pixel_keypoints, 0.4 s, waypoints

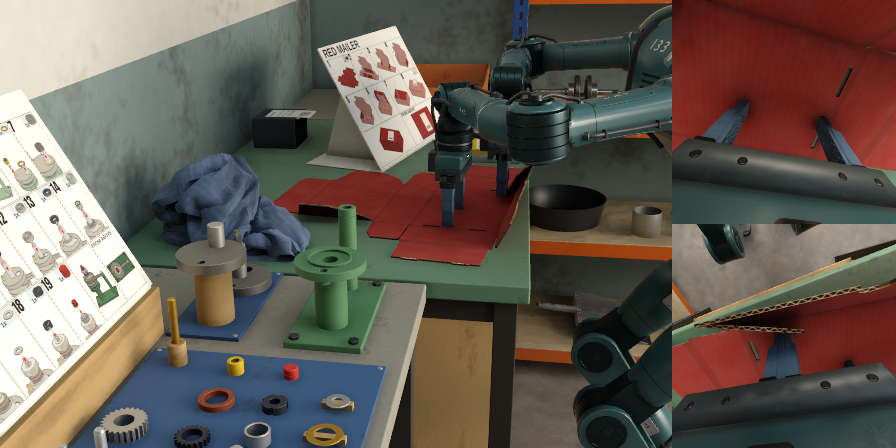R 325 -69 1616, 2 94 35, -32 33 -89, 0. L 216 -24 1524, 3 94 34, -32 33 -89, 88. Base. Camera 523, -3 -94 -34

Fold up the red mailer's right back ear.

R632334540630418538628423539 L616395502609503501620473504 B500500500
